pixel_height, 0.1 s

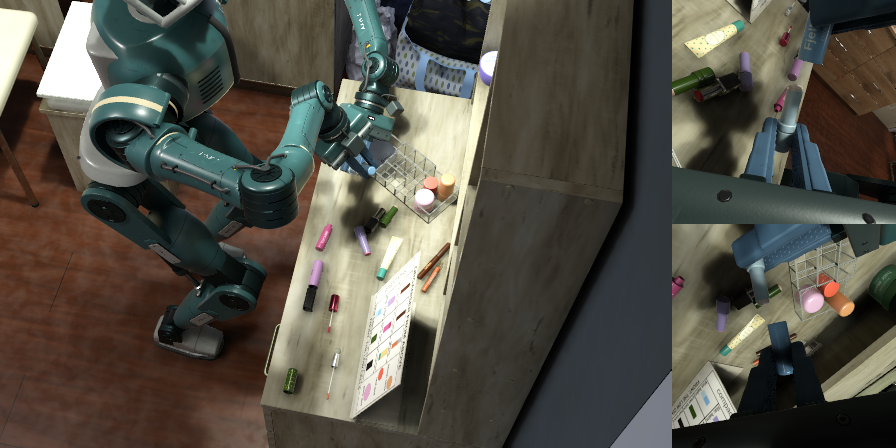R 74 1551 1060, 51 85 -12, 65 -29 70, 16. L 44 1627 1113, -29 50 -82, -88 -48 2, 16. Base. Camera 1722, 1 86 52, 100 -1 0

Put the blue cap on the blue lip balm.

R366169166502500500485 L351167096500500500485 B500500500
